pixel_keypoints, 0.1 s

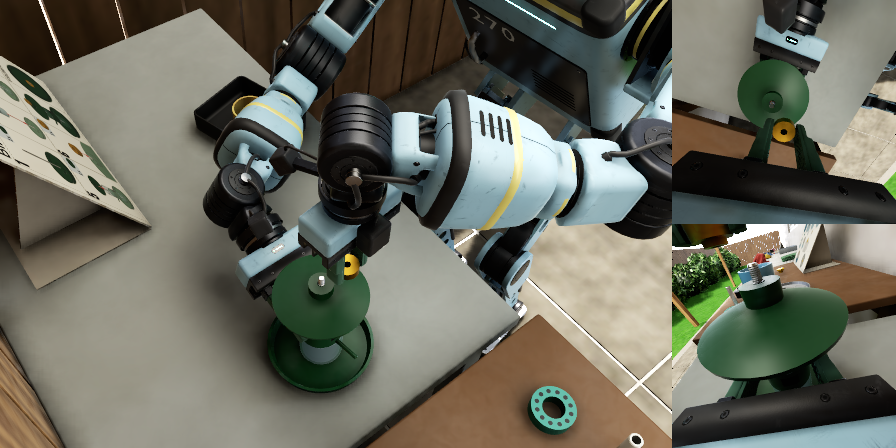R -20 126 909, 59 79 -18, -78 49 -39, 59. L 13 47 805, -2 59 81, 72 -55 42, 28. Camera 889, 2 -60 -80

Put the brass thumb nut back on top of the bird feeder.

R433532500503619496466658503 L503473493504556488496576499
